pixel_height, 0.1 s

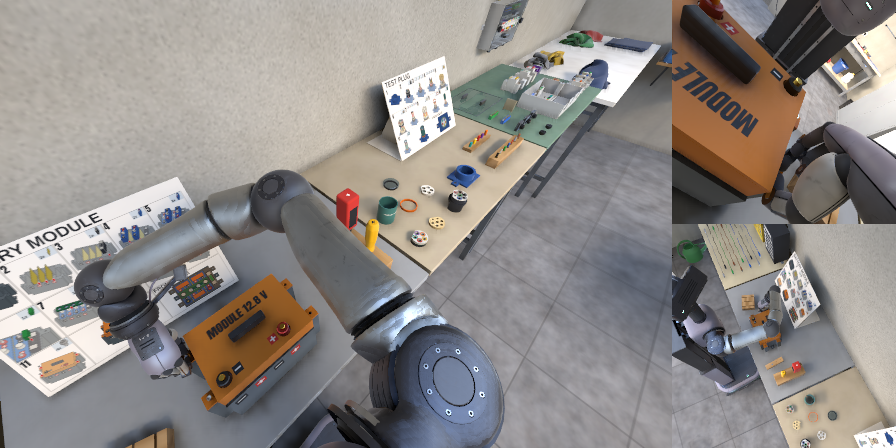R -277 536 138, 1 100 9, 55 7 -83, 0, tips 15 28 90, 16 45 91, 6 37 54, -8 36 48. Base. Head -48 49. Camera 644, 0 75 66, 100 0 0

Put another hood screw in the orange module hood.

R186358106500500500501t499498500i500501500m500500500r500500500 B500500500 E501500
